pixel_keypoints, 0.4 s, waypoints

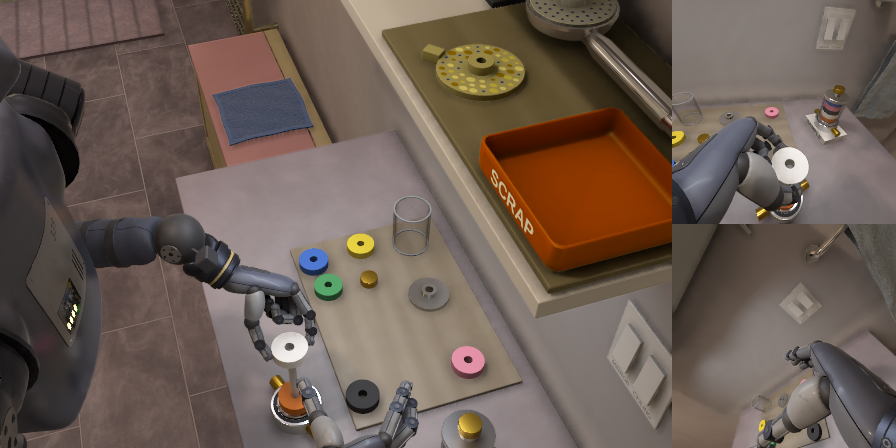R 22 190 920, 0 -61 79, 100 8 6, 96, tips 15 -12 123, 21 106 124, 4 106 125, -13 107 122, -28 104 102. L -70 177 1181, 27 95 13, -92 30 -26, 32, tips 15 -14 124, 15 -78 125, 6 -45 63, -10 -42 56, -22 -42 51. Camera 1140, -2 -70 -72

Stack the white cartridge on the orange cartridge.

R520869501 L433599529444717531466704527t501485498i501514498m500500500r500500500l501500500
